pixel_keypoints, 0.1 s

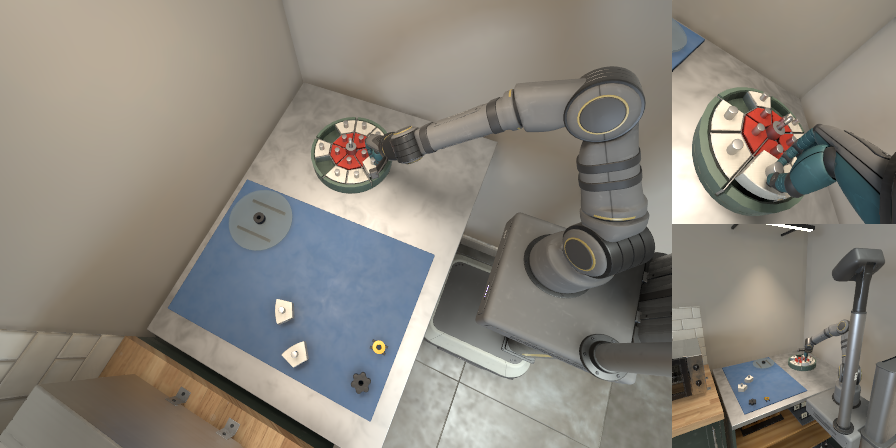R 105 -178 885, 8 35 93, -48 -81 35, 3, tips 13 29 105, 13 52 105, 6 37 55. Base. Camera 855, -10 -36 -93

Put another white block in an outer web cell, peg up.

R538365508538408509536402506t501506498i501494498m500500500
